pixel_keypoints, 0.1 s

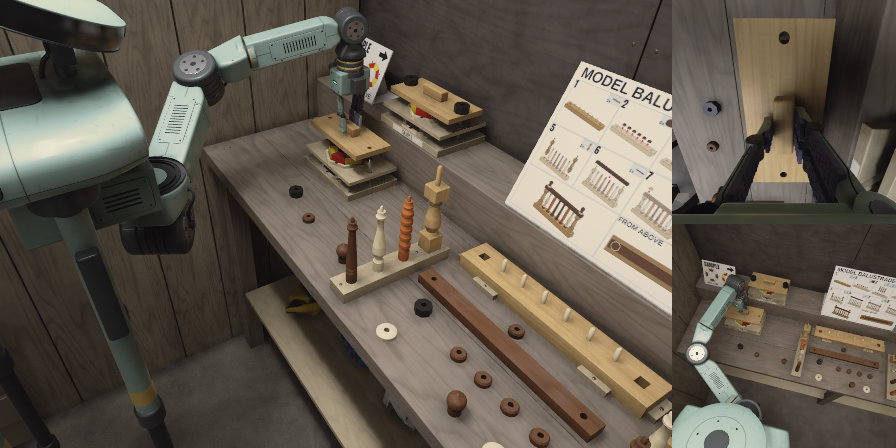R 34 -256 1343, 0 79 61, 86 -31 41, 23. Base. Camera 763, 0 -79 -61

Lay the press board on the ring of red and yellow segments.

R513285501509353505516350498 B500500500
